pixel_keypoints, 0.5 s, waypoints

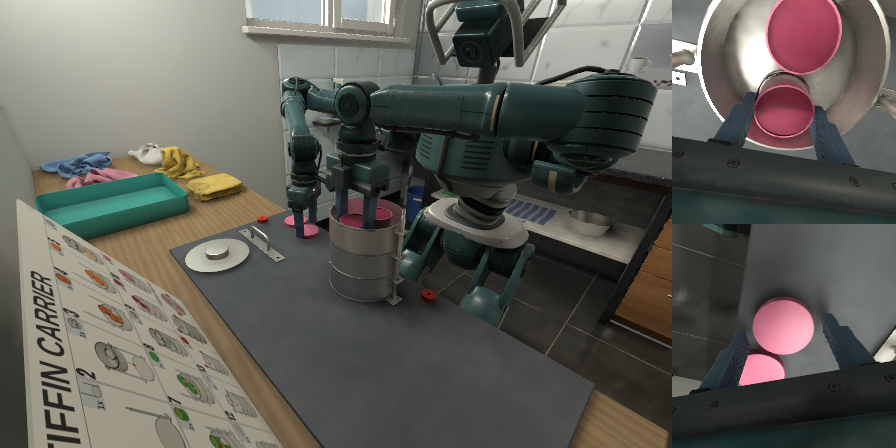R -79 4 849, 0 88 47, -31 44 -84, 77. L 35 -4 588, -1 89 46, 67 35 -66, 56. Base. Camera 433, 1 -88 -47

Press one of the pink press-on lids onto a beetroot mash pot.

R468444507476496496465515518 L520407506530510512506491500 B500500500
